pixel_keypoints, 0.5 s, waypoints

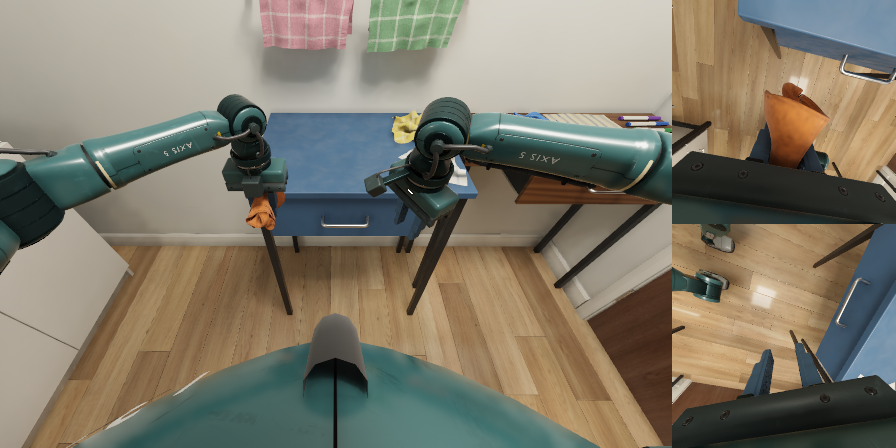R 134 3 524, -1 59 80, -52 -69 50, 31. L -152 -30 603, 0 67 74, 100 1 -1, 27. Base. Head 0 48. Camera 666, 0 -67 -74

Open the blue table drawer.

R536500679531532700526496667 L418410500439478500420478500 E500500
